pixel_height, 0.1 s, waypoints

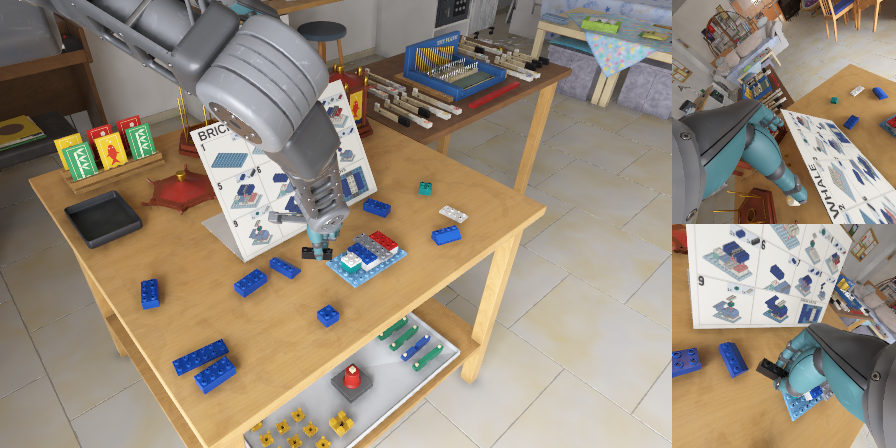R -30 673 757, -1 100 0, 8 0 100, 12, tips 15 33 125, 24 60 126, 6 61 126, -10 41 61. L -150 368 1029, 0 100 0, -76 0 -65, 96, tips 15 12 123, 21 -106 124, 4 -106 125, -13 -107 122. Base. Camera 747, 0 62 78, 100 0 0

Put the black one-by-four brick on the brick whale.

R334243076500521499488t501504498i500498500m500497499r500500500 L264056378 B500500500
